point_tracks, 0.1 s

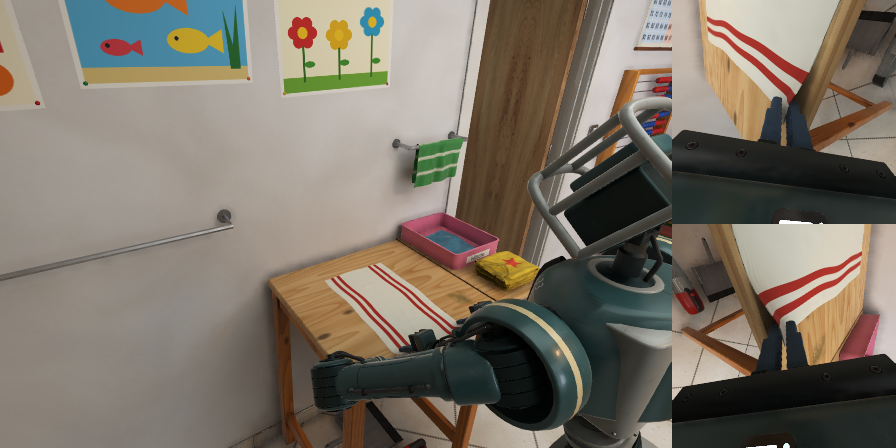R 372 296 1108, -42 27 87, -33 -94 14, 7. L 186 345 1010, -42 26 87, 32 94 -13, 8. Base. Camera 762, 1 -90 -43
0: (493.4, 321.9, 1.004)
1: (463.3, 328.3, 1.106)
2: (459.8, 319.2, 1.110)
10: (433.3, 353.6, 0.905)
11: (406.2, 356.7, 1.008)
12: (402.6, 346.5, 1.012)
base: (0.000, 0.000, 0.000)

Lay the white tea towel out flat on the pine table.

0: (493.0, 320.8, 1.004)
1: (463.5, 328.9, 1.106)
2: (458.8, 316.7, 1.111)
10: (432.9, 352.5, 0.906)
11: (406.4, 357.6, 1.008)
12: (401.7, 344.1, 1.013)
